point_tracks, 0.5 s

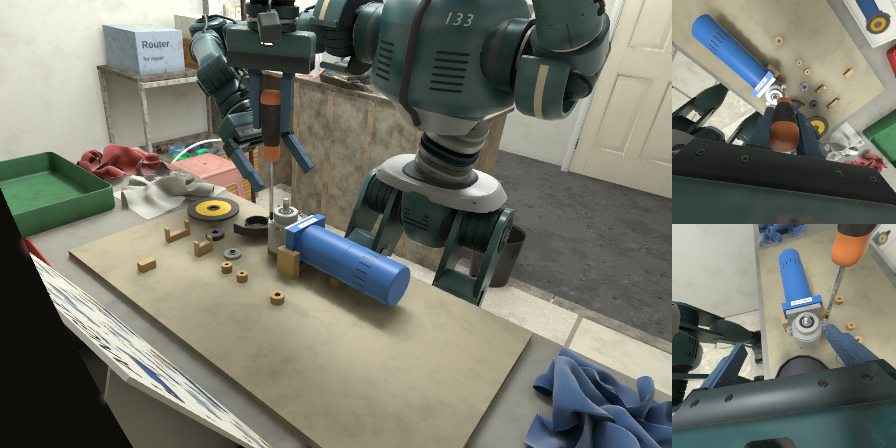R -92 -86 786, 55 83 -10, -62 33 -71, 110. L -92 -148 653, -7 88 47, -99 -13 9, 29. Base. Camera 438, 7 -88 -47
0: (244.6, 117.0, 0.797)
1: (306.8, 163.9, 0.832)
2: (253.7, 183.0, 0.740)
10: (271.0, 29.6, 0.597)
11: (254.2, 118.1, 0.656)
12: (287.3, 121.7, 0.651)
base: (0.000, 0.000, 0.000)

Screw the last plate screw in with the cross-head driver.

0: (244.6, 116.9, 0.798)
1: (306.8, 163.9, 0.832)
2: (253.8, 183.0, 0.740)
10: (272.1, 29.4, 0.598)
11: (265.0, 118.8, 0.656)
12: (278.6, 120.3, 0.654)
